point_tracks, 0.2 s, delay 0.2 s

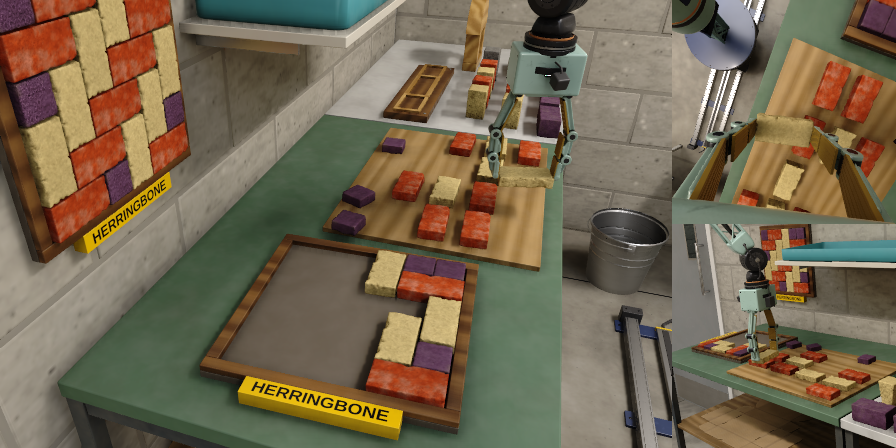R 382 -114 1170, 0 85 53, -100 -5 7, 105. Base. Camera 622, 1 -85 -52
0: (535.6, 109.6, 1.107)
1: (556.4, 167.4, 1.166)
2: (493.1, 165.0, 1.175)
base: (0.000, 0.000, 0.000)

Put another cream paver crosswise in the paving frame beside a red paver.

0: (512.7, 125.1, 1.039)
1: (530.4, 182.6, 1.109)
2: (473.6, 186.9, 1.093)
